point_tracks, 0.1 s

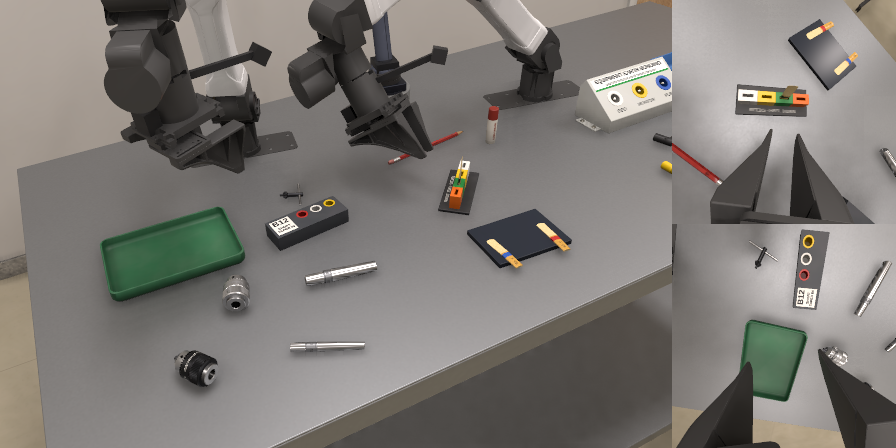R -156 -92 806, 10 75 65, 75 38 -55, 75. L 137 -119 935, 50 84 22, -47 48 -74, 27. Camera 566, -6 -79 -61
0: (196.6, 72.7, 0.728)
1: (197.1, 143.6, 0.832)
2: (242.4, 165.7, 0.780)
10: (385.3, 78.7, 0.909)
11: (417.1, 152.8, 0.918)
12: (427.8, 141.4, 0.953)

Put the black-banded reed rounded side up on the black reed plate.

0: (196.6, 72.8, 0.728)
1: (197.0, 143.6, 0.832)
2: (242.4, 165.7, 0.780)
10: (391.2, 86.2, 0.903)
11: (424.4, 160.1, 0.913)
12: (434.1, 148.1, 0.948)
